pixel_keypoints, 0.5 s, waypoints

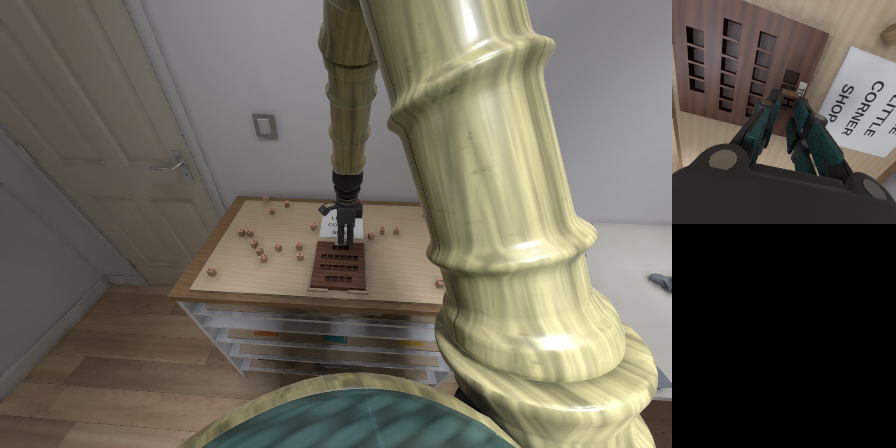R 32 44 762, 0 76 65, 6 -65 76, 19. Head -22 41. Camera 620, 0 -75 -66

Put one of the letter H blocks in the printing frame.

R509483518508528526509521507 E501500
